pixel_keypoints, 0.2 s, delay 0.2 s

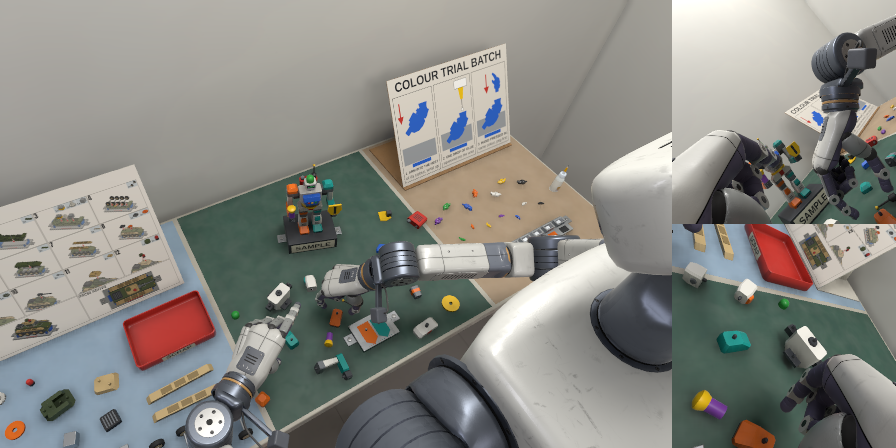R 4 186 1013, -5 61 79, -98 -20 10, 30, tips 15 16 124, 15 78 125, 6 44 74, -10 40 66, -21 39 60. L -94 209 860, 25 -6 97, -33 93 15, 72, tips 15 12 123, 15 -106 124, 6 -44 74, -10 -40 66, -21 -39 60. Base. Camera 960, 5 -61 -79

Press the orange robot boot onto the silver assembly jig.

R504585509510629509491623508t500505500i500495500m500500500r500500500l501500500 L424696500t500500500i500500500m500500500r500500500l500500501 B500500500
